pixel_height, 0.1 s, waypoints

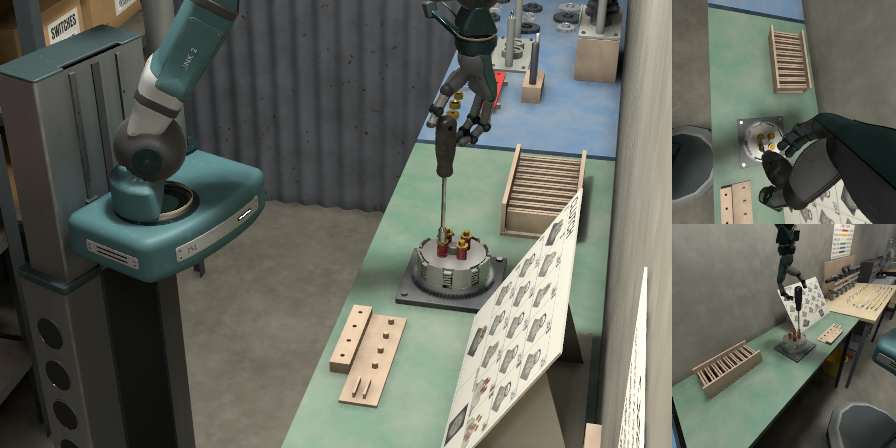R 165 738 1570, -54 80 -28, 71 60 37, 54, tips 15 12 124, 24 81 126, 6 81 126. Base. Camera 1041, -1 50 86, 100 2 0

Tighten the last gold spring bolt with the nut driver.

R446127302500443500501t500500500i500501500m500500500 B500500500
